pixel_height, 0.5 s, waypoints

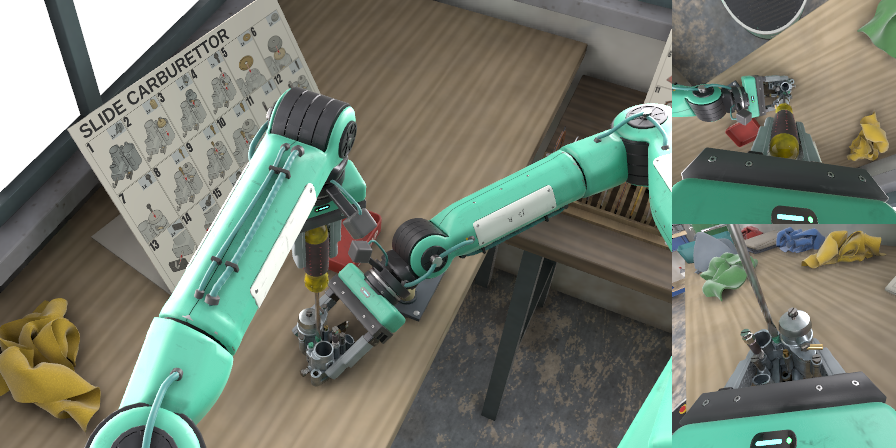R -33 1033 648, -72 47 -51, -58 1 82, 75. L -31 805 645, -1 100 2, -92 -1 -40, 31. Base. Camera 1053, -1 76 65, 100 1 0

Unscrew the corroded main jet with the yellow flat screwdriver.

R317348020501500500490 L314250248500443500469 B500500500
